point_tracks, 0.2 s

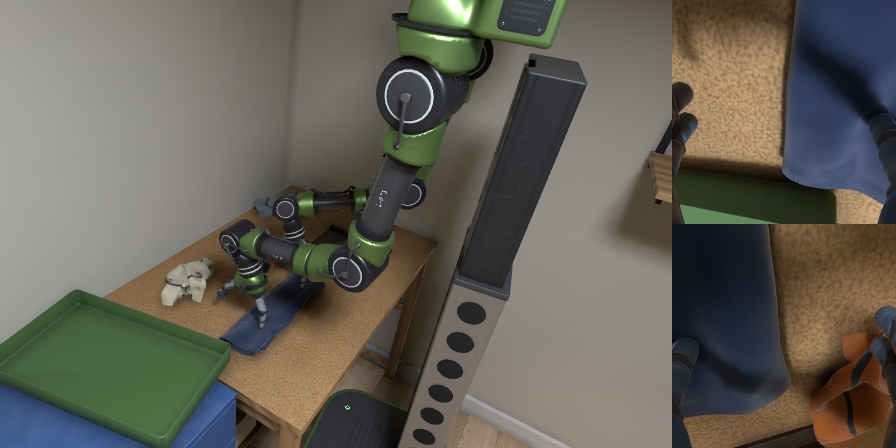R -162 149 1399, -34 72 60, -80 -56 22, 124, tips 0 -71 146, 12 70 147, -12 70 147. L -260 234 1239, -34 72 60, 80 56 -22, 124, tips 0 71 145, 12 -70 147, -12 -70 146. Base. Camera 939, 13 -84 -52
0: (294.1, 244.2, 1.326)
1: (301.2, 284.5, 1.383)
2: (265.3, 257.6, 1.414)
3: (0.000, -0.071, 0.146)
4: (0.012, 0.070, 0.147)
5: (-0.012, 0.070, 0.147)
10: (250.5, 279.7, 1.167)
11: (260.8, 323.6, 1.224)
12: (221.3, 292.4, 1.255)
13: (0.000, 0.071, 0.145)
14: (0.012, -0.070, 0.147)
15: (-0.012, -0.070, 0.146)
base: (0.000, 0.000, 0.000)

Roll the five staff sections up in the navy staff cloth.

0: (290.6, 242.9, 1.331)
1: (297.4, 283.0, 1.388)
2: (262.0, 256.0, 1.419)
10: (246.8, 278.1, 1.172)
11: (256.7, 321.8, 1.229)
12: (217.7, 290.5, 1.260)
13: (0.000, 0.071, 0.146)
14: (0.012, -0.070, 0.146)
